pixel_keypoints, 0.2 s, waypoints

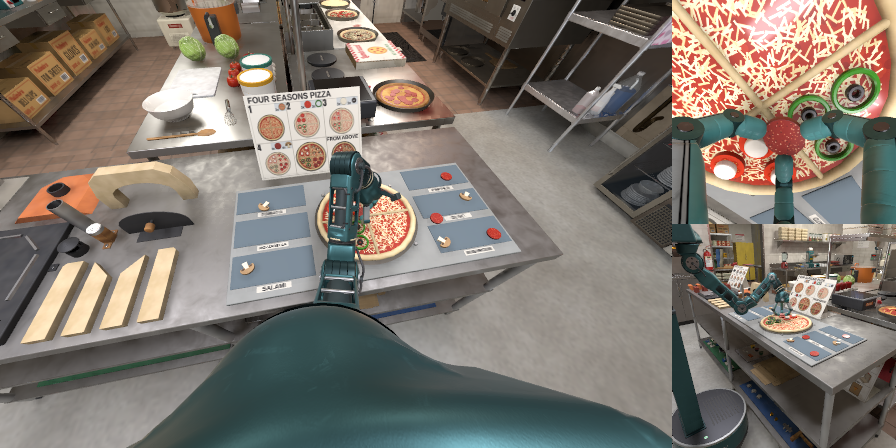R 83 -36 736, 0 58 82, -82 47 -33, 35, tips 0 -27 136, 22 13 136, -22 12 136. Base. Head -10 55. Camera 650, 0 -57 -82

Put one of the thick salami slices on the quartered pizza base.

R545452487544486485534494493t500503498i494500498m504497497 B500500500 E500500
